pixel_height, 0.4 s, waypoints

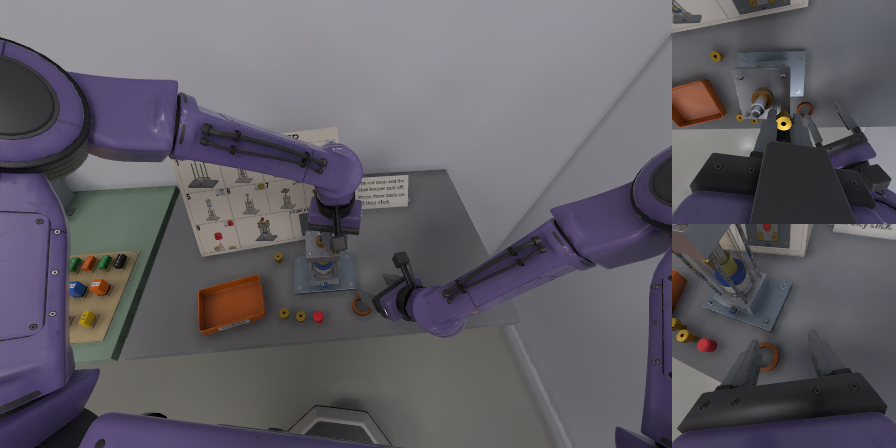R 97 625 300, -39 73 56, 82 0 57, 65. L -1 501 343, 0 100 1, 99 0 -12, 22. Base. Head 6 51. Camera 680, 0 78 62, 100 0 0

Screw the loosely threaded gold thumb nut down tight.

R375287055 L334243178500620500478 B500500500
